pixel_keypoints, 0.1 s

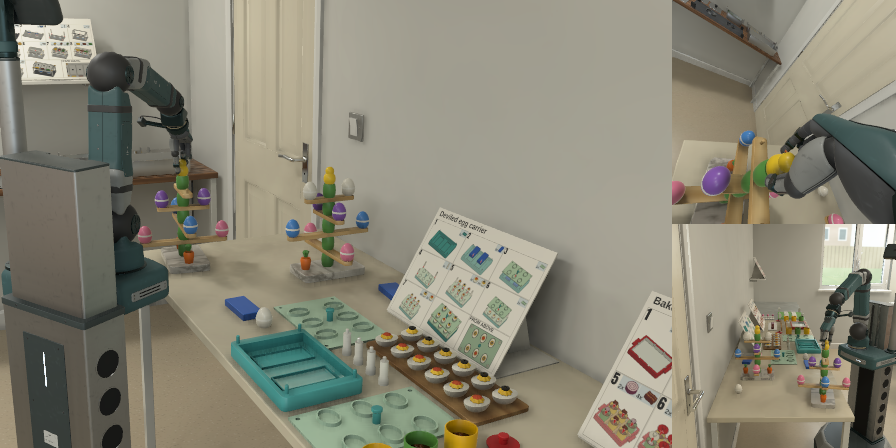R -454 -166 2206, -5 96 28, 19 -27 94, 20, tips 15 25 125, 15 77 125, 6 43 72. Base. Camera 745, 3 -96 -27

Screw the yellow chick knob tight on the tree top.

R347356501344416505347414497t501516495i502482496m500501498 B500500500
